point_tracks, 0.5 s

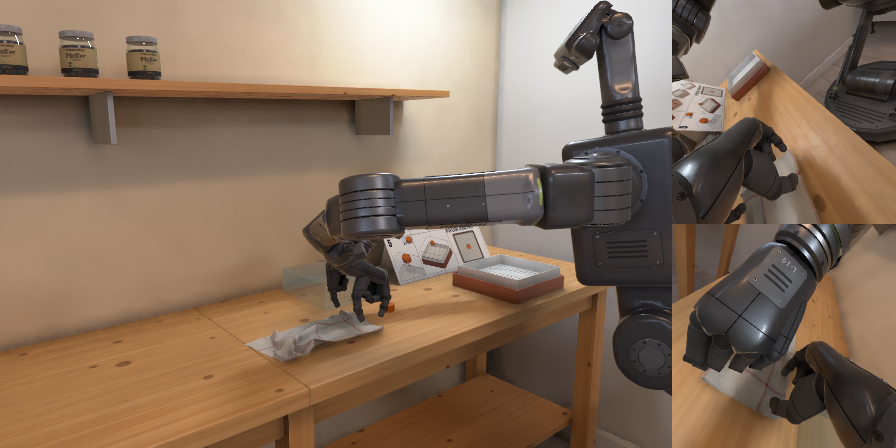R 25 181 1243, 2 98 19, -86 11 -50, 21, tips 15 22 124, 15 72 125, 7 44 74, -10 40 66, -22 39 60. L 78 197 1153, 2 98 18, -86 11 -50, 22, tips 15 -21 124, 15 -73 125, 6 -43 74, -10 -40 66, -21 -39 60. Base. Camera 1156, -2 -98 -18
0: (344.5, 249.9, 1.221)
1: (352.7, 297.5, 1.253)
2: (337.8, 300.7, 1.233)
3: (0.015, 0.022, 0.124)
4: (0.015, 0.072, 0.125)
5: (0.007, 0.044, 0.074)
6: (-0.010, 0.040, 0.066)
7: (-0.022, 0.039, 0.060)
10: (369.8, 259.7, 1.131)
11: (362.5, 314.5, 1.142)
12: (378.1, 310.8, 1.163)
13: (0.015, -0.021, 0.124)
14: (0.015, -0.073, 0.125)
15: (0.006, -0.043, 0.074)
16: (-0.010, -0.040, 0.066)
17: (-0.021, -0.039, 0.060)
base: (0.000, 0.000, 0.000)

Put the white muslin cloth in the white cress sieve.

0: (344.8, 249.8, 1.222)
1: (352.9, 297.4, 1.255)
2: (338.1, 300.6, 1.234)
5: (0.007, 0.044, 0.073)
7: (-0.021, 0.039, 0.059)
10: (369.9, 259.6, 1.132)
11: (362.6, 314.3, 1.143)
12: (378.1, 310.6, 1.164)
14: (0.015, -0.072, 0.125)
15: (0.006, -0.044, 0.074)
base: (0.034, 0.047, 0.002)
